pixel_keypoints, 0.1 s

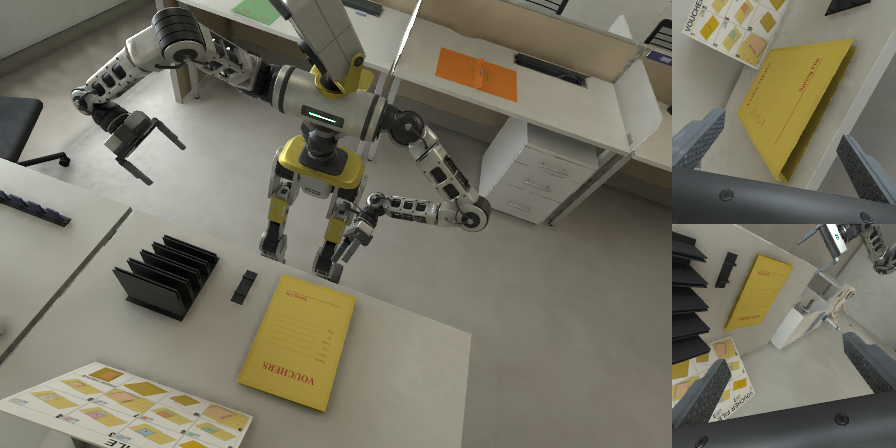R -422 -149 924, 70 67 24, 70 -71 -7, 110. L 13 103 1133, -56 79 -25, -26 11 96, 110. Base. Camera 1064, 17 -57 -80

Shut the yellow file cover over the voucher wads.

R288355500 L525502500498550500510548500 B500500500
